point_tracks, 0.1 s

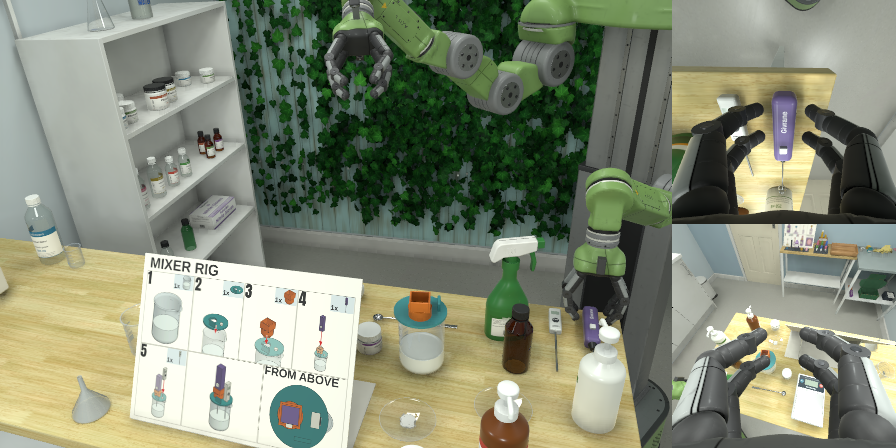R 40 -241 979, -1 89 -45, -100 4 9, 35, tips 18 -26 147, 18 25 147, -18 26 147, -18 -26 147. L 520 179 1150, 2 95 32, 94 9 -32, 46, tips 18 31 147, 18 -31 147, -18 -31 147, -18 31 147. Base. Camera 769, -7 -88 -47
0: (357.3, 32.4, 1.033)
1: (374.2, 82.8, 0.977)
2: (342.2, 84.7, 0.982)
3: (0.018, -0.026, 0.147)
4: (0.018, 0.025, 0.147)
5: (-0.018, 0.026, 0.147)
6: (-0.018, -0.026, 0.147)
10: (598.6, 256.3, 1.112)
11: (608.5, 313.4, 1.140)
12: (573.4, 308.8, 1.161)
13: (0.018, 0.031, 0.147)
14: (0.018, -0.031, 0.147)
15: (-0.018, -0.031, 0.147)
16: (-0.018, 0.031, 0.147)
base: (0.000, 0.000, 0.000)

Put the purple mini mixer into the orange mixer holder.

0: (357.3, 32.4, 1.033)
1: (374.0, 82.8, 0.977)
2: (342.3, 84.7, 0.982)
5: (-0.018, 0.025, 0.147)
6: (-0.018, -0.025, 0.147)
10: (598.0, 262.6, 1.116)
11: (608.0, 319.4, 1.144)
12: (572.6, 314.6, 1.165)
